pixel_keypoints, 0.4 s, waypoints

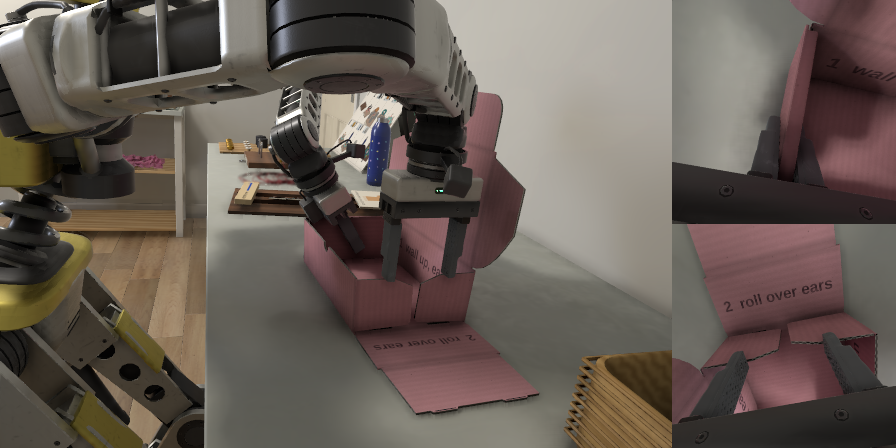R 105 55 631, -8 95 31, -94 2 -33, 73. L 32 32 865, 46 78 43, 31 31 -90, 10. Base. Camera 1098, 8 -95 -30

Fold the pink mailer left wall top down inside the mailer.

R596444505613580503544583500 L485461508520548511515540506 B500500500
